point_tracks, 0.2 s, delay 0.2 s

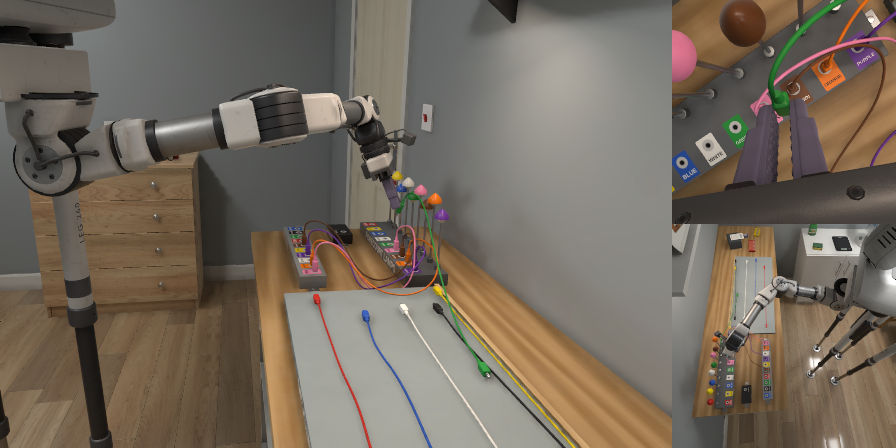R 141 -50 1207, 36 91 19, -18 27 -95, 11. Base. Camera 442, 3 -96 -28
0: (376.9, 154.1, 1.184)
1: (395.0, 200.2, 1.221)
2: (394.0, 203.2, 1.192)
base: (0.000, 0.000, 0.000)

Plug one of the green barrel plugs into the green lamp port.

0: (356.8, 173.2, 1.248)
1: (386.2, 206.7, 1.295)
2: (388.1, 208.8, 1.275)
